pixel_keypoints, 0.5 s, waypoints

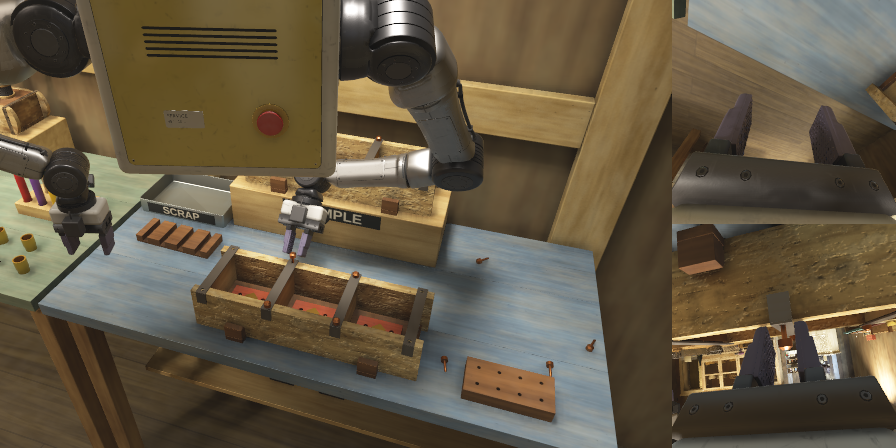R -91 58 1180, -23 97 -11, 95 20 -23, 23. L -503 43 1086, -2 80 60, 100 2 2, 61. Base. Camera 888, 2 -80 -60

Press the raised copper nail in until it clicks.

R462449436452526479462529483 L240457500
